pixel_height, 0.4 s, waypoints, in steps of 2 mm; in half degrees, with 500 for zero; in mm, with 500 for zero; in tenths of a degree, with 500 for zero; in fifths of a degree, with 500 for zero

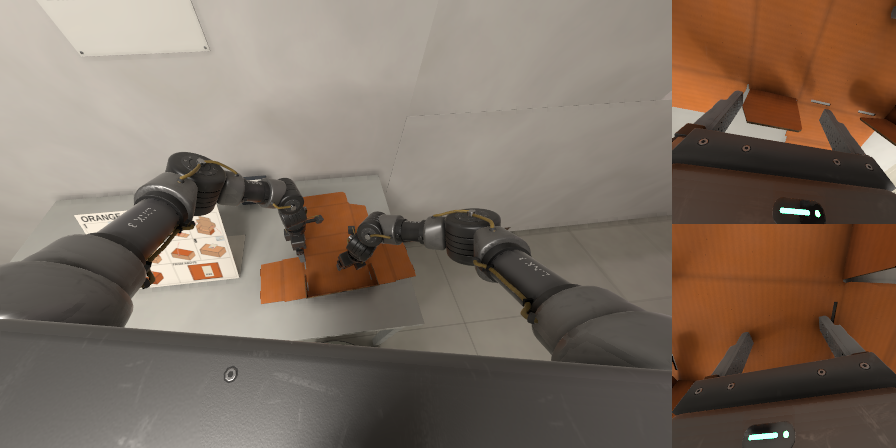R 59 798 362, -9 98 19, 90 0 43, 93. L -135 767 416, 0 100 0, 19 0 -98, 108. Base. Head 4 56. Camera 1614, 0 83 56, 100 0 0

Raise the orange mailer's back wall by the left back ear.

R350263402500500500501 L300247432500501500500 B500500500 E499500
